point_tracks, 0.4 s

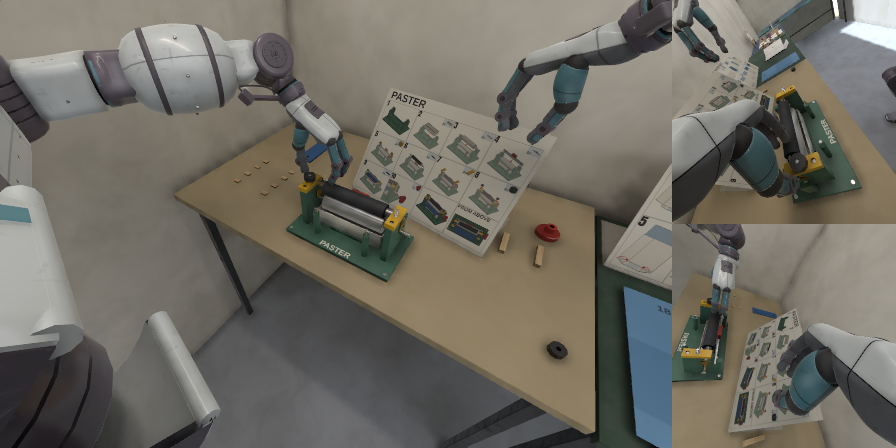R 340 -178 509, -2 70 72, -43 -65 62, 34, tips 21 31 153, 34 85 155, 9 85 154. L -39 -131 686, 0 71 70, -92 -28 28, 59, tips 21 -16 153, 34 -95 154, 9 -95 155. Base. Head 47 45. Camera 1349, 0 -71 -71
0: (561.2, 50.5, 0.423)
1: (534.6, 132.1, 0.492)
2: (509.6, 119.3, 0.526)
3: (0.021, 0.031, 0.153)
4: (0.034, 0.085, 0.155)
5: (0.009, 0.085, 0.154)
10: (317.2, 122.7, 0.602)
11: (304.9, 166.2, 0.697)
12: (333.9, 173.5, 0.675)
13: (0.021, -0.016, 0.153)
14: (0.034, -0.095, 0.154)
15: (0.009, -0.095, 0.155)
base: (0.000, 0.000, 0.000)
head: (0.816, 0.785)

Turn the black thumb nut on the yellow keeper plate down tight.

0: (561.6, 49.4, 0.420)
1: (534.9, 131.7, 0.490)
2: (509.5, 118.7, 0.523)
3: (0.022, 0.031, 0.153)
10: (304.5, 124.0, 0.591)
11: (294.7, 168.0, 0.687)
12: (322.1, 175.1, 0.666)
13: (0.022, -0.021, 0.153)
